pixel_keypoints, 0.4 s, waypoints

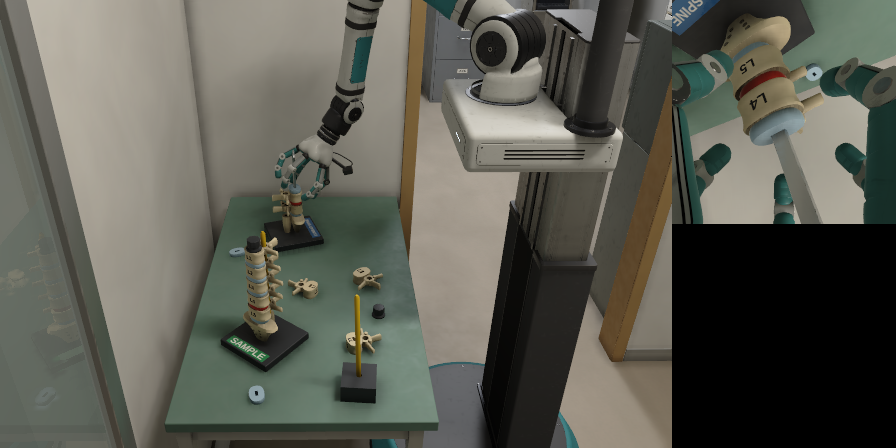R -113 -108 1694, -56 79 24, -75 -36 -56, 97, tips 0 -68 147, 51 -17 147, 31 42 147, -29 40 147, -51 -17 147. Base. Camera 1679, 0 -86 -51

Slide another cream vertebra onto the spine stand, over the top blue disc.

R488365492481433494446405491t500504500i501500500m502502500r497504500l499500500 B500500500
